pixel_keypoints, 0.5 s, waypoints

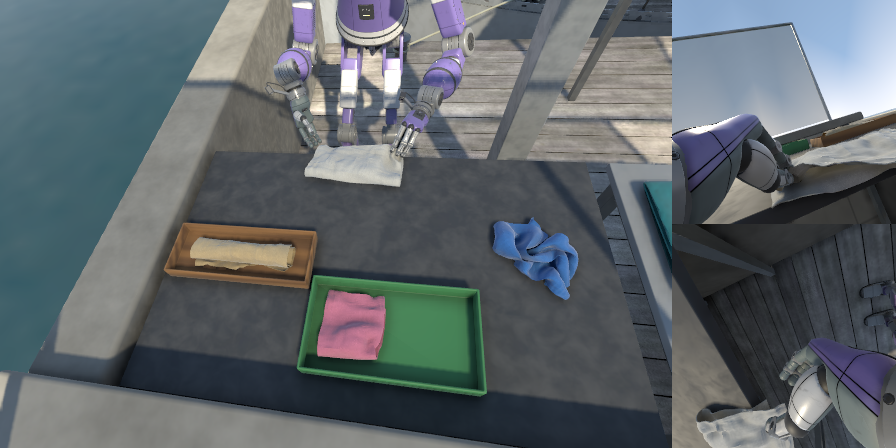R -81 -287 1179, 46 83 -32, 1 36 93, 54, tips 15 13 124, 21 81 125, 4 82 125, -12 82 121. L 181 -227 1080, -45 86 25, 19 -18 97, 0, tips 13 -41 124, 22 -48 125, 3 -47 126, -13 -47 122. Base. Camera 1647, -11 -52 -85

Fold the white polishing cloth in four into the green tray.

R468336495483367498484384491t500504500i500498500m500497500r500495500 L578333500t504474488i497516493m502508495r500500500 B500500500
